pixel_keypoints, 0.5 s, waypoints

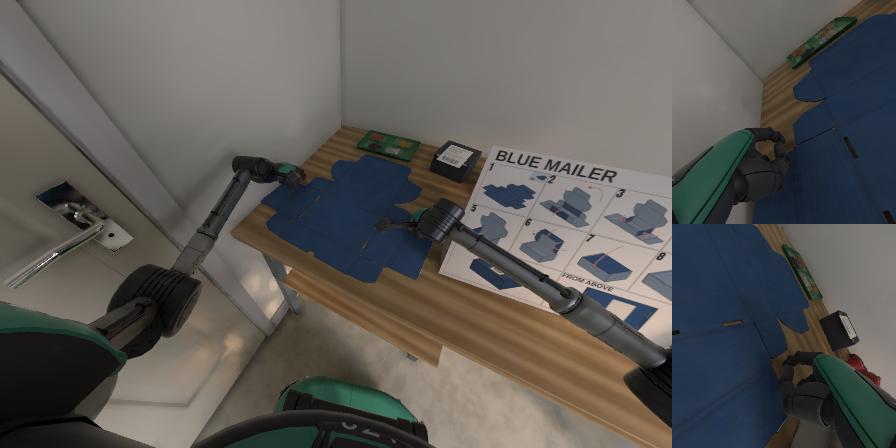R 232 44 598, 26 65 71, 15 -75 64, 0, tips 33 78 94, 29 110 121, 6 40 64, -10 37 58, -22 38 55. L -145 -115 756, 7 54 84, -34 80 -49, 0, tips 33 -78 94, 29 -110 121, 6 -40 64, -10 -37 58, -22 -37 55. Base. Head 12 42. Camera 1288, -3 -65 -76

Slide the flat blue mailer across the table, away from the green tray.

R578491492579541494578532494t500500501i500500500m500500501r500500500l500500500 L444423483453465486456459486t500499500i500500500m500500500r500500500l500500500
